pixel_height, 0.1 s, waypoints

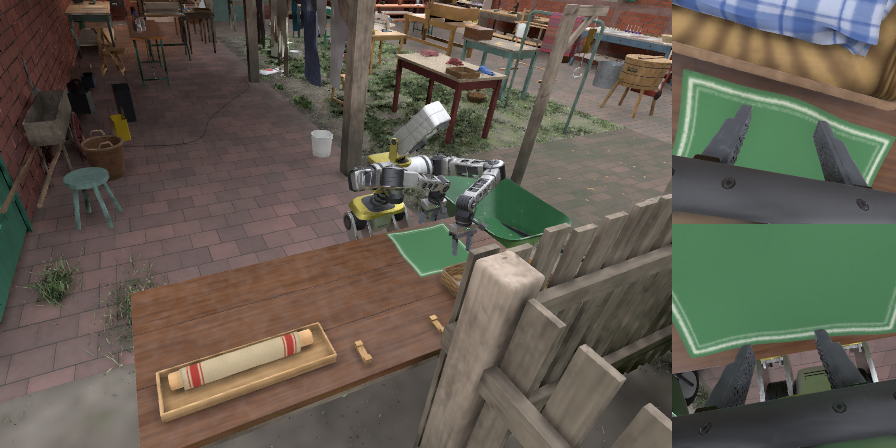R 464 993 1564, -9 98 17, -89 0 -46, 60. L 565 992 1339, 9 98 -20, -89 -1 -46, 62. Base. Camera 1079, 3 55 83, 100 -5 0

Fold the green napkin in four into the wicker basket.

R424216084502514500500 L457250085501514498500 B500500500
